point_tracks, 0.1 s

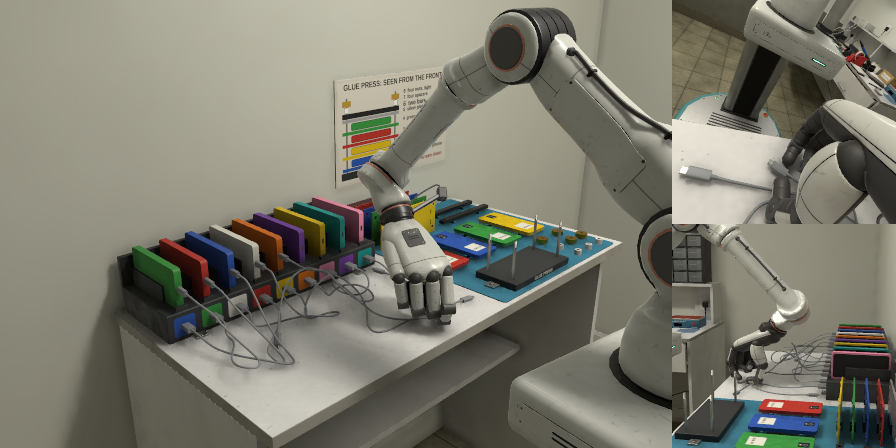R 184 180 1188, 13 94 30, 27 26 -93, 7, tips 25 47 153, 25 88 157, 9 62 105, -14 57 94, -31 55 85. Base. Camera 572, -2 -94 -34
0: (427.1, 259.8, 1.152)
1: (429.9, 316.2, 1.200)
2: (435.8, 321.8, 1.175)
3: (0.025, 0.047, 0.153)
4: (0.025, 0.088, 0.157)
5: (0.009, 0.062, 0.105)
6: (-0.014, 0.057, 0.094)
7: (-0.031, 0.055, 0.085)
base: (0.000, 0.000, 0.000)

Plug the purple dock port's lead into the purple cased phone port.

0: (427.7, 261.4, 1.152)
1: (431.5, 318.8, 1.196)
2: (435.8, 322.9, 1.178)
3: (0.025, 0.052, 0.154)
4: (0.026, 0.083, 0.157)
7: (-0.030, 0.055, 0.085)
